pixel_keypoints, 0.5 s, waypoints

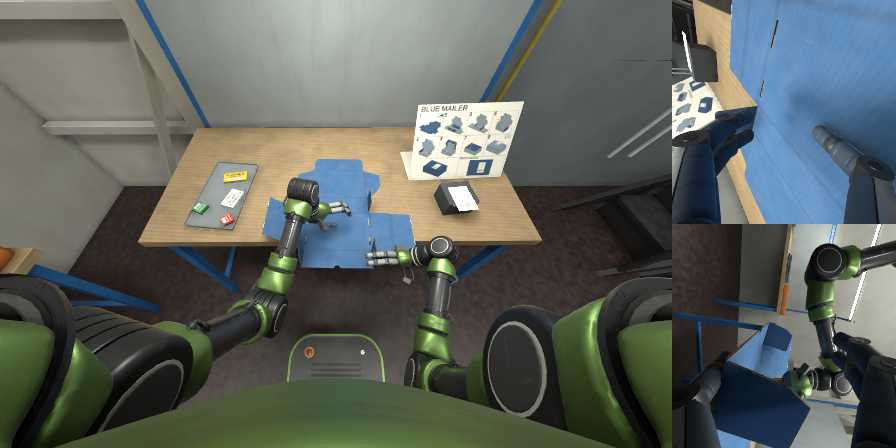R 104 126 738, -99 10 -3, -1 -31 -95, 108, tips 0 -64 145, 12 61 147, -12 61 147. L 16 -22 852, 70 15 70, -64 57 51, 64, tips 0 40 145, 12 -41 147, -12 -41 147. Base. Head 0 58. Camera 1556, 0 -53 -85

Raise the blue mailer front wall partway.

R567523439529534458529522466t500506501i500500500m500500500 L479484513493505522512479502t500534495i500499499m500499499 B500500500
